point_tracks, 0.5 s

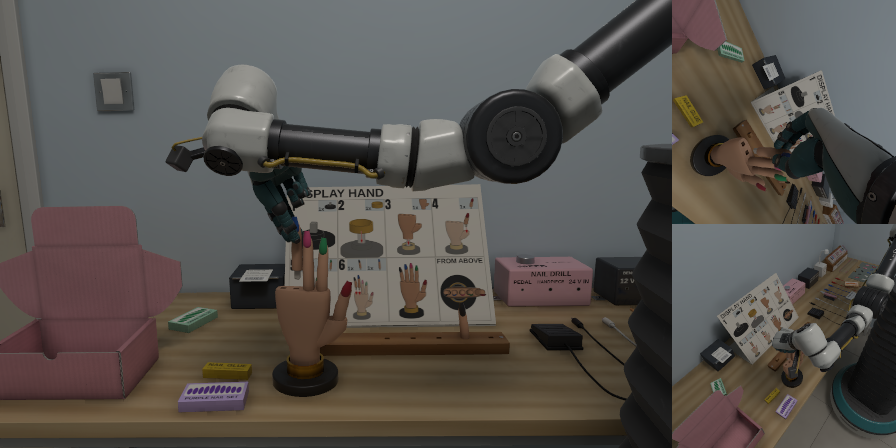R -66 12 757, 42 87 25, -22 -18 96, 7, tips 16 33 125, 24 54 125, 6 57 126, -10 40 63, -21 39 57. Base. Camera 387, -2 -98 -18
0: (254.6, 159.0, 0.727)
1: (292.3, 232.9, 0.744)
2: (289.9, 229.4, 0.770)
3: (0.016, 0.033, 0.125)
4: (0.024, 0.054, 0.125)
5: (0.006, 0.057, 0.126)
6: (-0.010, 0.040, 0.063)
7: (-0.021, 0.039, 0.057)
base: (0.000, 0.000, 0.000)

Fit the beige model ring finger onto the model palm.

0: (255.0, 164.1, 0.728)
1: (291.4, 237.7, 0.748)
2: (289.8, 235.0, 0.768)
3: (0.015, 0.037, 0.124)
5: (0.006, 0.053, 0.124)
